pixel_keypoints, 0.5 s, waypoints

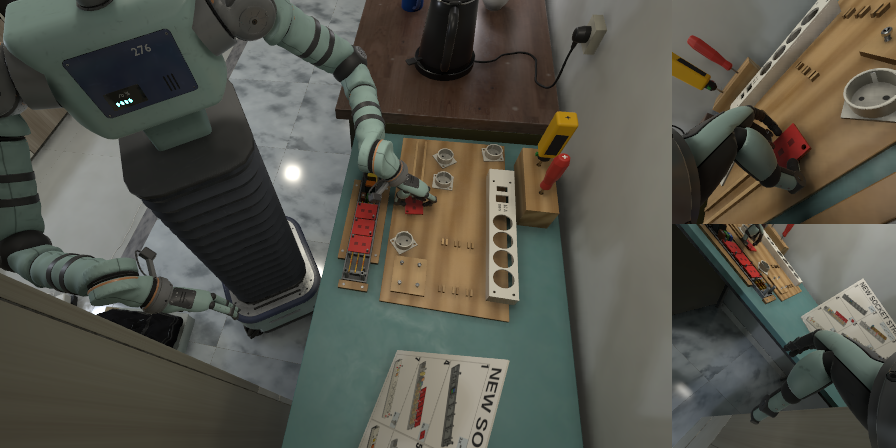R -254 177 750, 10 50 86, 99 4 -13, 81, tips 13 -10 103, 18 89 104, 3 90 105. L 200 -47 938, 10 50 86, -99 -4 14, 25, tips 14 -14 90, 14 -66 91, 5 -37 55. Base. Camera 819, -9 -50 -86

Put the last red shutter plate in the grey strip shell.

R350597500t500500500 L569433449559475455571482451t500497499i500504499m500500499 B500500500
